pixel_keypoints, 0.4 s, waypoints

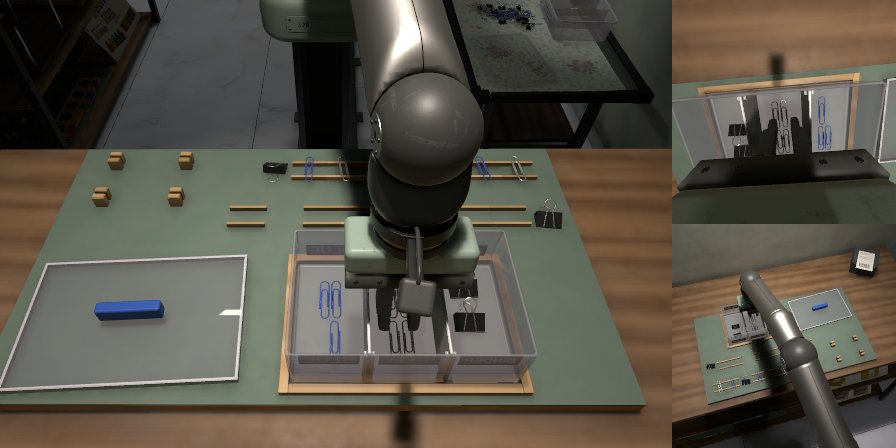R 64 94 505, 0 71 70, -100 0 1, 18. Camera 519, 0 -64 -77

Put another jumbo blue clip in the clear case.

R584371540592513533549513533
